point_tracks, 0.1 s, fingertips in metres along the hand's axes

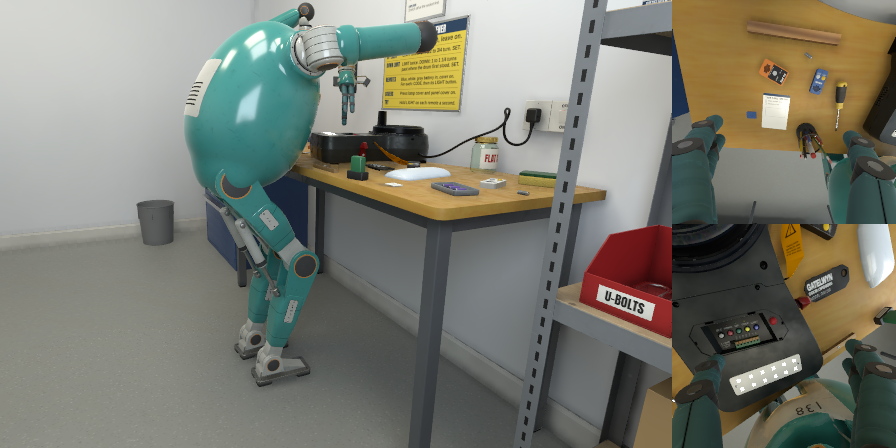R 36 -376 1507, 0 100 -5, 8 -5 -100, 126, tips 0 -75 146, 12 74 146, -12 74 147. L -133 -656 1878, -3 96 26, 50 24 -83, 126, tips 0 75 145, 12 -74 147, -12 -74 147. Base. Camera 936, 3 -97 -26
0: (345.5, 80.0, 1.513)
1: (343.2, 120.1, 1.580)
2: (347.8, 107.6, 1.435)
3 thumb: (0.000, -0.075, 0.146)
4 index: (0.012, 0.074, 0.146)
5 middle: (-0.012, 0.074, 0.147)
10: (304.6, 40.6, 1.847)
11: (311.8, 69.7, 1.818)
12: (296.9, 71.3, 1.939)
13 thumb: (0.000, 0.075, 0.145)
14 index: (0.012, -0.074, 0.147)
15 middle: (-0.012, -0.074, 0.147)
base: (0.000, 0.000, 0.000)

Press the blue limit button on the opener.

0: (348.4, 82.8, 1.501)
1: (345.9, 123.1, 1.568)
2: (350.8, 110.9, 1.423)
10: (304.5, 40.6, 1.847)
11: (311.8, 69.7, 1.818)
12: (296.9, 71.3, 1.939)
